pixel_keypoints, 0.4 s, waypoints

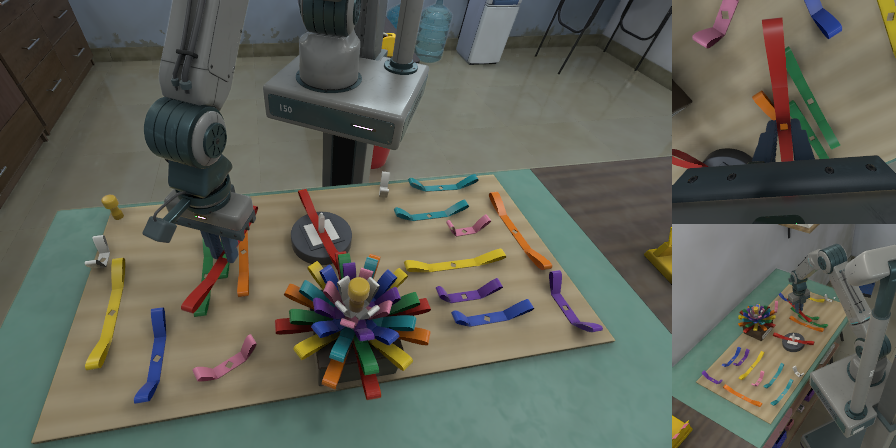R -181 45 571, -4 67 74, -96 -23 16, 17. Base. Camera 545, 4 -67 -74

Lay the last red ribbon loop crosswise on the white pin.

R441405545453497532441483545 B500500500
